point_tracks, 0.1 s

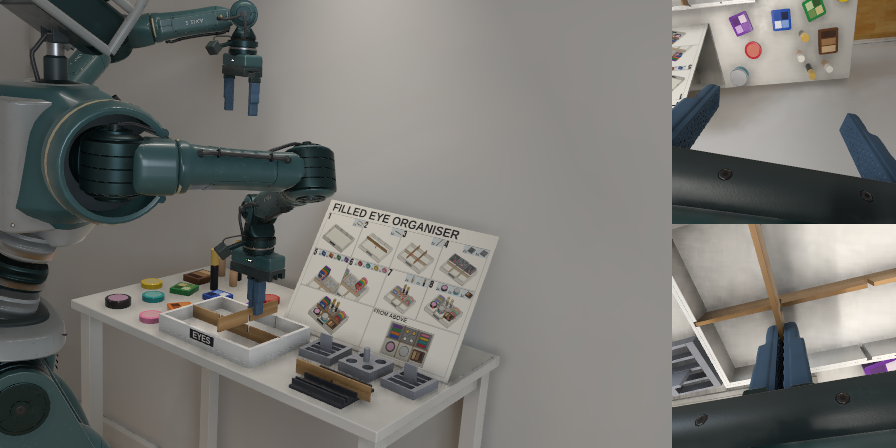R -165 173 1552, -7 97 23, -78 -20 59, 3. L -220 -268 1742, -7 97 23, -56 -23 80, 110. Base. Camera 604, 7 -97 -23
0: (257.3, 250.9, 1.525)
1: (258.7, 308.6, 1.546)
2: (250.6, 305.7, 1.559)
10: (241.5, 53.6, 1.714)
11: (227.0, 104.0, 1.794)
12: (252.8, 109.9, 1.690)
base: (0.000, 0.000, 0.000)

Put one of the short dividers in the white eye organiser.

0: (257.8, 251.0, 1.525)
1: (258.6, 308.5, 1.546)
2: (251.5, 306.0, 1.558)
10: (241.4, 53.6, 1.714)
11: (227.0, 104.0, 1.794)
12: (252.7, 109.9, 1.690)
